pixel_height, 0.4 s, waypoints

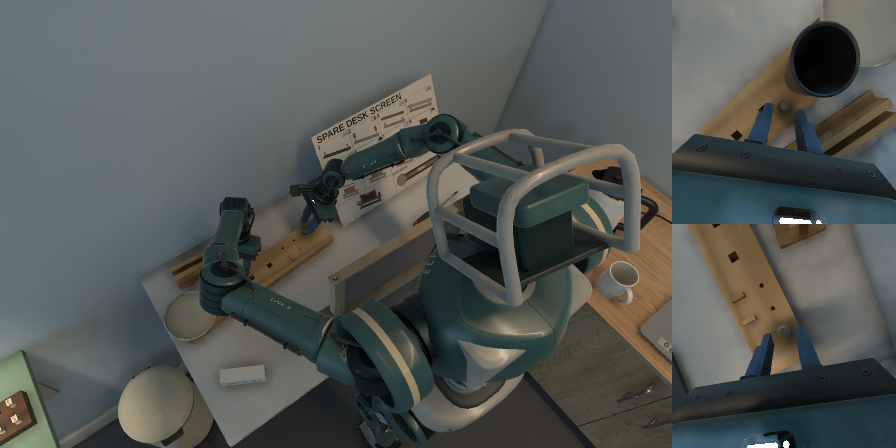R -80 1153 685, -38 91 -18, -43 0 91, 31. L -260 1152 540, -9 94 -33, -97 0 25, 31. Base. Camera 1220, 0 86 51, 100 0 0

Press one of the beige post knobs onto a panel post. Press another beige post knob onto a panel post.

R304228047500500500500 L239276046
